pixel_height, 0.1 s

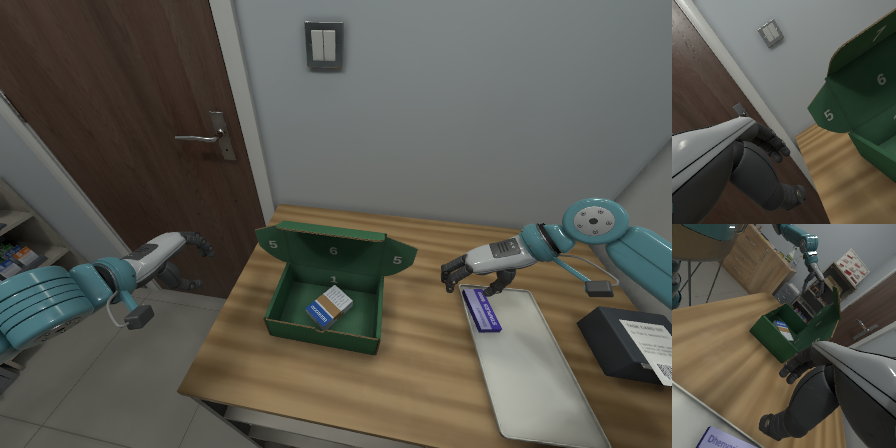R 269 441 292, -3 100 5, -98 -4 17, 58, tips 15 10 124, 21 83 125, 4 84 125. L -264 397 311, 22 91 34, -9 37 -92, 46, tips 15 -17 124, 21 -77 126, 4 -78 125. Base. Head -2 42. Camera 550, 0 67 74, 100 0 0

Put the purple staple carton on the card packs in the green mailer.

R486283103497487497500t500500500i500500500m500500500 L200266152500500500499t500500500i500499500m501500500 B500500500
